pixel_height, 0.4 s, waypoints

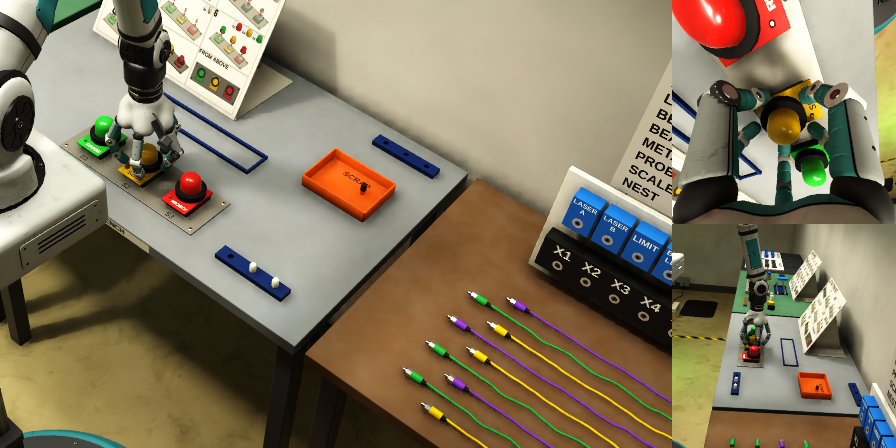R -202 1171 1252, 0 100 0, -89 0 45, 64, tips 0 -40 146, 38 -12 147, 24 33 147, -23 32 147, -38 -13 147. Base. Camera 1214, 10 72 69, 99 -13 0

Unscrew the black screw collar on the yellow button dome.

R146155042500598500501t500500500i500500499m500500499r500501500l500500500
